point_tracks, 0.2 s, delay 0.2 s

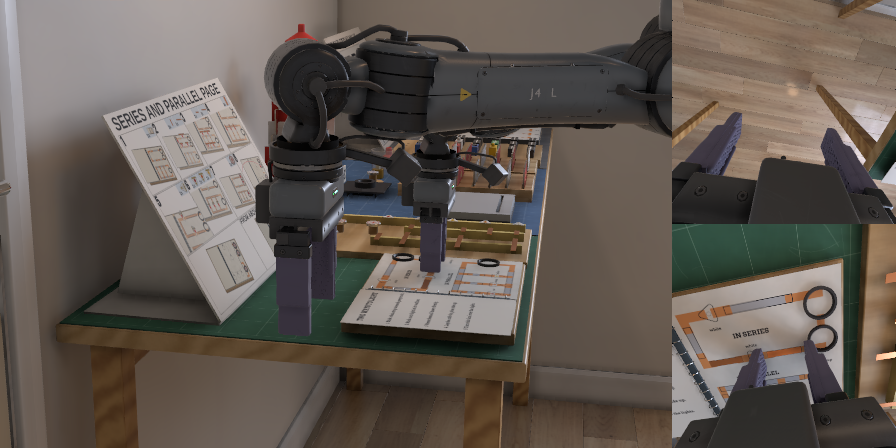R 140 49 1518, -1 97 25, 21 -25 94, 46. L -26 74 986, 0 97 25, 20 -25 95, 94. Base. Camera 466, 0 -97 -25
0: (434.5, 175.7, 1.487)
1: (429.1, 263.5, 1.487)
2: (434.9, 250.8, 1.549)
10: (306.9, 176.5, 0.956)
11: (320.5, 283.6, 1.040)
12: (292.5, 322.2, 0.932)
base: (0.000, 0.000, 0.000)

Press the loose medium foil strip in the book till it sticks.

0: (433.1, 176.8, 1.476)
1: (427.9, 265.4, 1.473)
2: (433.7, 253.3, 1.535)
